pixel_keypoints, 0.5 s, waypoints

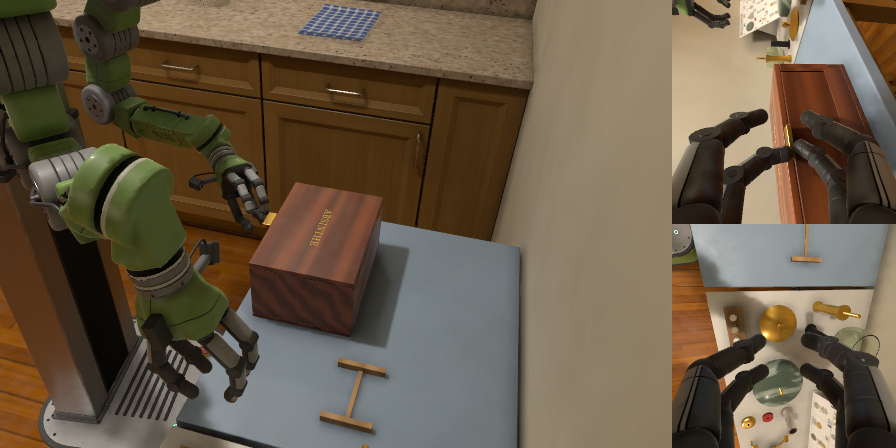R -138 177 651, 22 81 55, 94 -4 -33, 35, tips 18 -25 147, 18 25 147, -18 25 147, -18 -25 147. L -152 -19 1088, 49 68 -54, -12 67 74, 32, tips 18 24 147, 18 -24 146, -18 2 135, -18 19 148. Base. Camera 1570, 3 -79 -61

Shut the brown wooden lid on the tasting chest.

R344615500363727499401730501t500500500i500500500m500500500r500500500 L392423508414497511415467507t500503500i500497500m500497501r500503500 B500500500
